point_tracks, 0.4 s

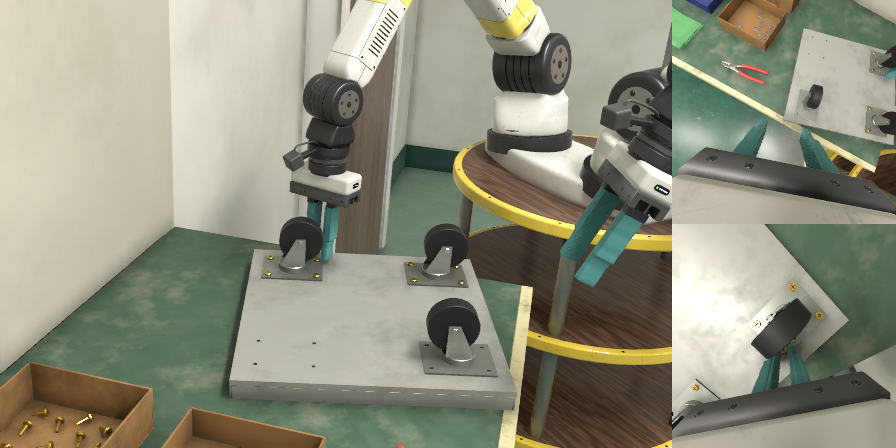R -28 44 1411, -9 93 36, -86 -25 45, 17. L 299 46 1007, -46 82 35, -2 -40 92, 56. Camera 655, 6 -92 -40
0: (324.7, 182.3, 1.368)
1: (328.1, 251.8, 1.403)
2: (309.7, 246.0, 1.419)
10: (637.9, 178.2, 0.965)
11: (571.3, 247.1, 1.042)
12: (589.3, 274.8, 0.972)

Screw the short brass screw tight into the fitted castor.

0: (319.8, 181.6, 1.371)
1: (321.9, 248.8, 1.413)
2: (310.2, 248.1, 1.413)
10: (637.8, 178.2, 0.965)
11: (571.2, 247.0, 1.042)
12: (589.2, 274.8, 0.972)
